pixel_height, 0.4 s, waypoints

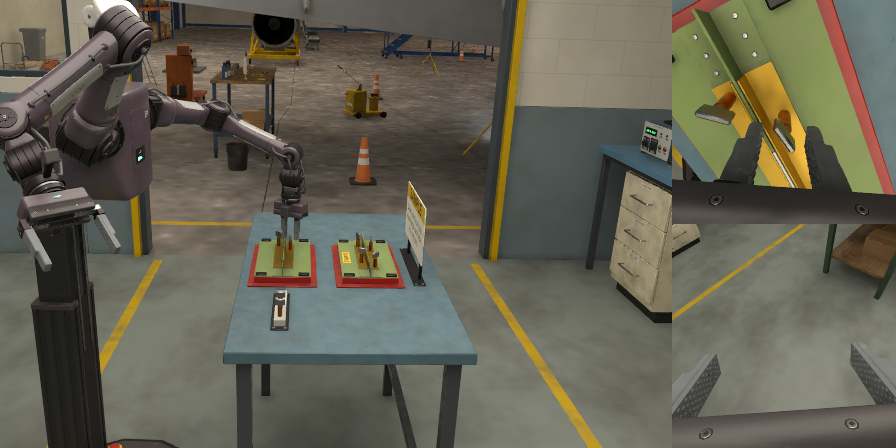R -410 408 1033, 58 60 -55, -68 -1 -73, 110. L -133 764 2167, 0 100 -1, 89 0 -46, 35. Base. Camera 853, 1 31 95, 100 -3 0

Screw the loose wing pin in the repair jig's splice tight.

R080253445500500500500 L289234089500500500471 B500500500
